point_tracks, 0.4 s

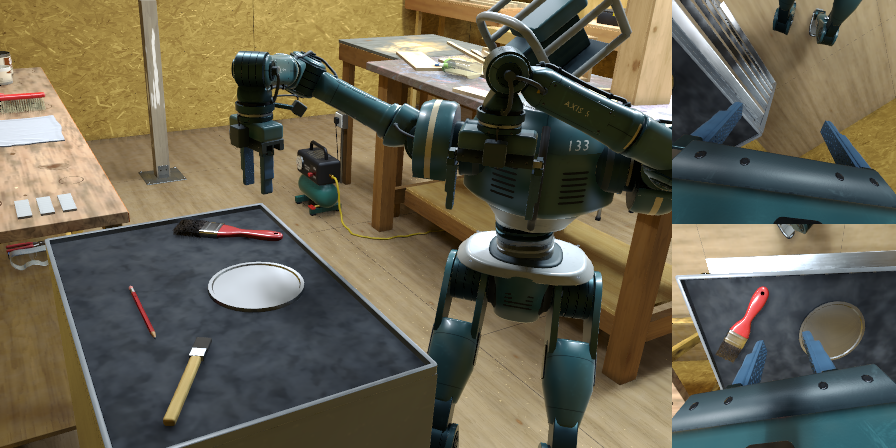R -146 -77 1238, -2 92 40, 63 32 -71, 51. L 238 -29 1033, -2 91 41, 96 14 -26, 110. Camera 584, 2 -91 -41
0: (254.4, 118.3, 1.190)
1: (246.4, 176.3, 1.263)
2: (267.1, 186.9, 1.213)
10: (497.8, 129.6, 0.984)
11: (531.3, 210.3, 1.016)
12: (446.4, 199.0, 1.050)

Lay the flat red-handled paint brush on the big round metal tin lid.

0: (242.1, 138.3, 1.272)
1: (244.8, 190.4, 1.353)
2: (243.3, 203.4, 1.288)
10: (497.9, 129.7, 0.985)
11: (531.5, 210.4, 1.017)
12: (446.5, 199.1, 1.050)
